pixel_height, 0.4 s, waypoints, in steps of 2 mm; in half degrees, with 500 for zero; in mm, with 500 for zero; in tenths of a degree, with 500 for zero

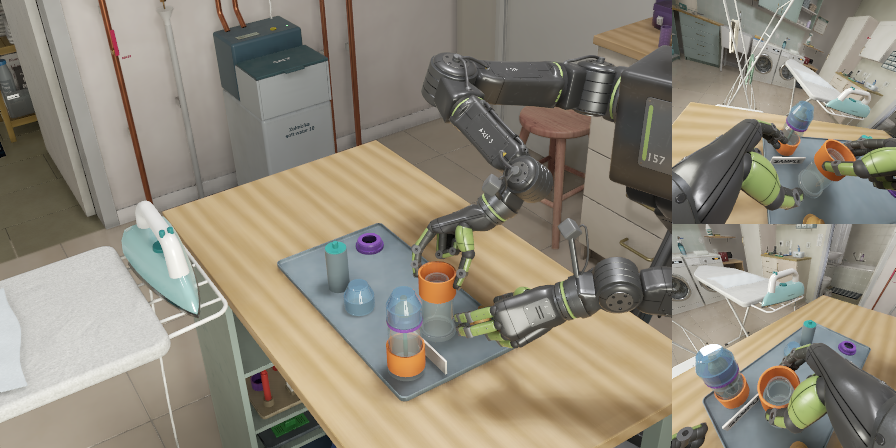R 110 830 1113, -31 83 -47, -82 1 57, 56, tips 15 10 124, 24 81 125, 7 81 125, -10 43 56, -22 42 51. L 170 838 1019, -48 56 67, 81 0 58, 69, tips 15 -5 124, 23 -89 126, 6 -89 125, -9 -40 66, -22 -39 59. Base. Camera 1774, -4 54 84, 100 8 0

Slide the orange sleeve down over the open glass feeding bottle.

R437273474501497499485t504544488i497476496m499478494r500499500l500500500 L480311468500500500499t500501500r500500500l500499500 B500500500
